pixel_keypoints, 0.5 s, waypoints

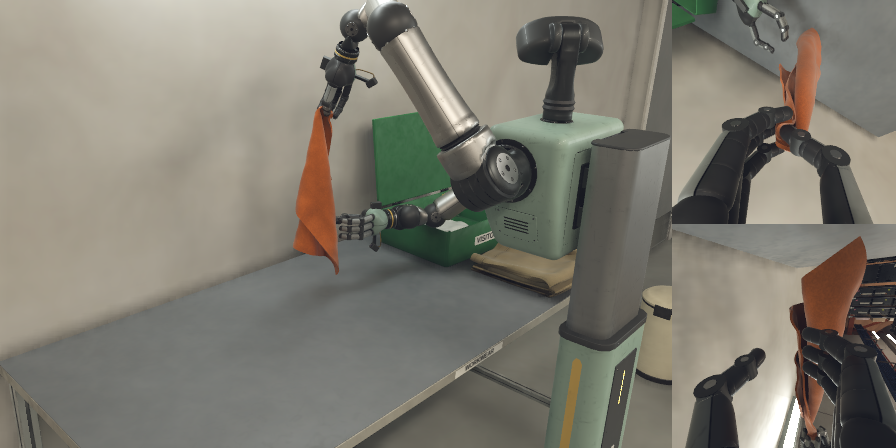R 12 2 1925, -90 11 -42, 44 31 -84, 42, tips 0 -31 145, 23 29 147, 0 29 147, -23 29 147. L -21 -296 1729, -29 78 56, -34 46 -82, 1, tips 0 4 142, 23 0 143, 0 -14 148, -23 -2 144. Base. Camera 814, 2 -94 -34

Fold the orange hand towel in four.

R538493500498496498507504501t500504499i500498499m500499500r500497499 L505267500491330502493328498t500489494i500500500m500516494r500503498 B500500500
